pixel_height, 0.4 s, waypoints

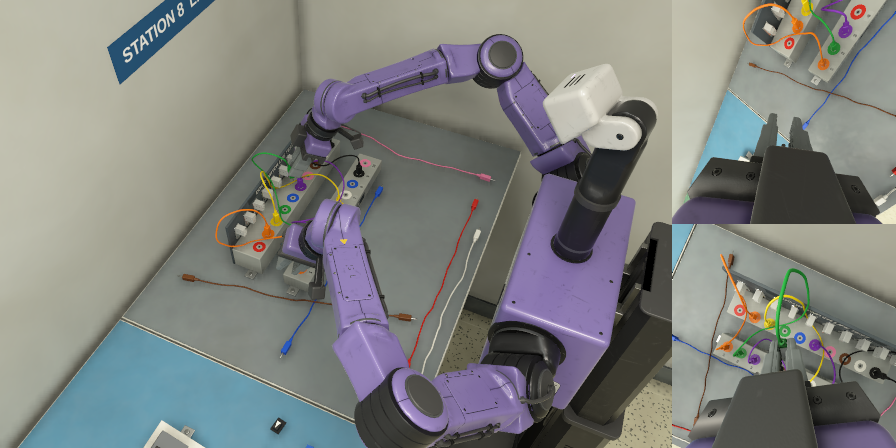R -92 951 967, -45 89 -2, -17 -6 98, 11. L -89 919 679, -43 86 28, 89 45 -4, 21. Base. Camera 1149, 0 76 65, 100 0 0

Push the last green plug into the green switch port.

R288187134491508515489 L289263230 B500500500
